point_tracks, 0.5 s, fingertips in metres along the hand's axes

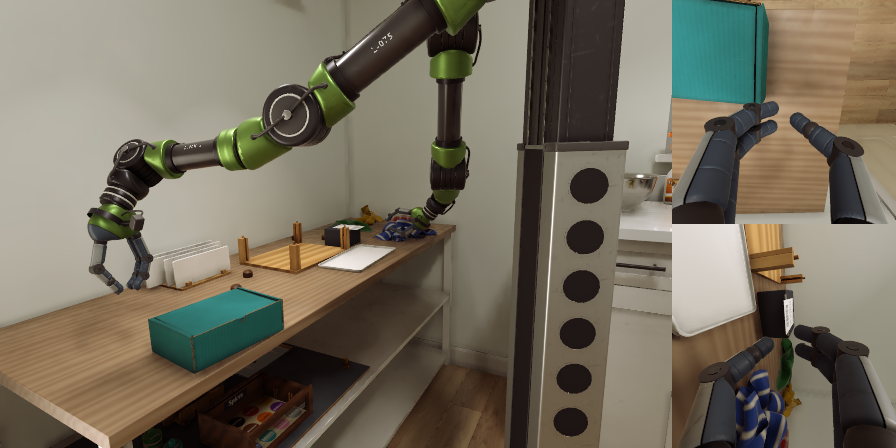R 218 -2 1643, -89 16 43, -22 -97 -9, 22, tips 0 -20 145, 12 19 147, -12 19 147. L -400 113 793, 13 99 10, -61 16 -78, 12, tips 0 15 146, 12 -14 147, -12 -14 146. Base. Camera 407, -3 -98 -18
0: (419.9, 217.4, 1.592)
1: (391.4, 227.7, 1.645)
2: (389.1, 217.3, 1.641)
3 thumb: (0.000, -0.020, 0.145)
4 index: (0.012, 0.019, 0.147)
5 middle: (-0.012, 0.019, 0.147)
10: (113.1, 220.2, 0.780)
11: (116.1, 284.8, 0.780)
12: (133.1, 280.1, 0.805)
13 thumb: (0.000, 0.015, 0.146)
14 index: (0.012, -0.014, 0.147)
15 middle: (-0.012, -0.014, 0.146)
base: (0.000, 0.000, 0.000)

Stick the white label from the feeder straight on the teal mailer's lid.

0: (420.0, 217.3, 1.591)
1: (391.4, 227.6, 1.644)
2: (389.2, 217.3, 1.641)
10: (112.8, 220.4, 0.780)
11: (115.8, 285.1, 0.780)
12: (133.0, 280.4, 0.805)
14 index: (0.012, -0.014, 0.146)
base: (0.003, -0.068, 0.091)
